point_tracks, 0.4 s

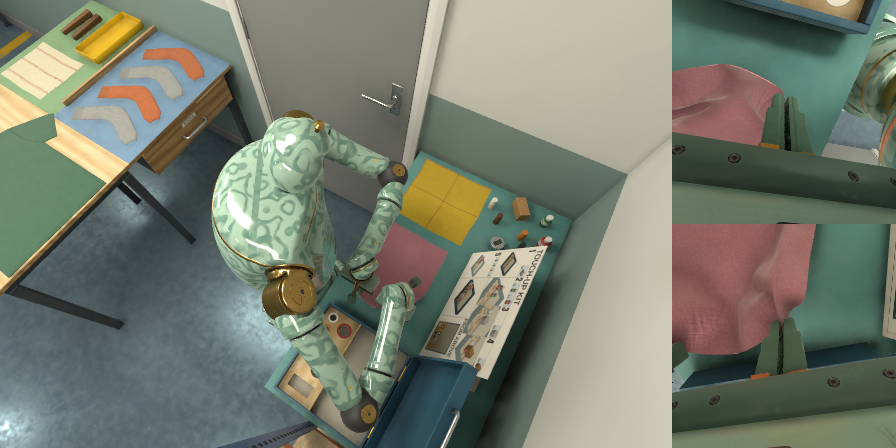R 184 271 1195, 10 35 93, 84 47 -27, 2. L 77 212 1231, 2 50 87, -83 -47 29, 2. Base. Camera 1288, -6 -44 -90
0: (394.7, 302.3, 1.083)
1: (389.9, 306.3, 1.198)
2: (396.0, 310.1, 1.192)
10: (360.1, 273.9, 1.127)
11: (355.6, 285.9, 1.234)
12: (361.4, 289.5, 1.228)
base: (0.000, 0.000, 0.000)

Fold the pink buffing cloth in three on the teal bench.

0: (399.2, 294.2, 1.078)
1: (394.5, 298.7, 1.193)
2: (400.0, 302.0, 1.188)
10: (365.1, 264.9, 1.123)
11: (360.0, 278.7, 1.229)
12: (365.3, 281.9, 1.223)
